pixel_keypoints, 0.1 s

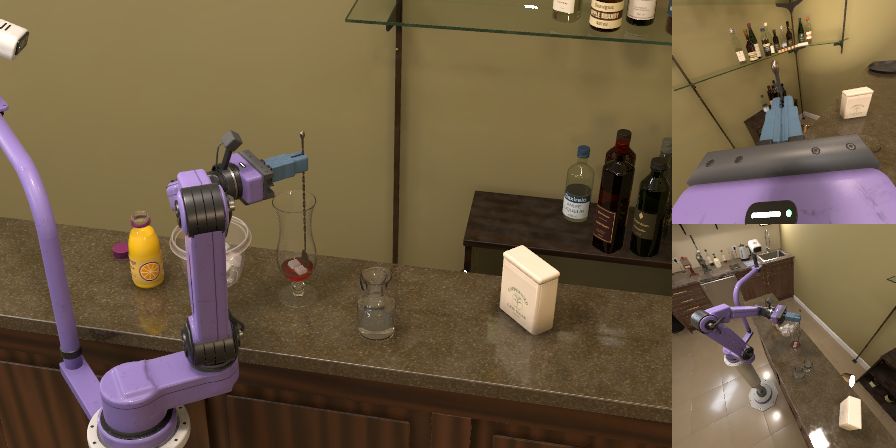R -64 -107 1796, 86 -27 43, 51 46 -73, 4. Camera 1167, -2 -84 -54

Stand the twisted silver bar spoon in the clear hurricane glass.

R402433501460403503469414501
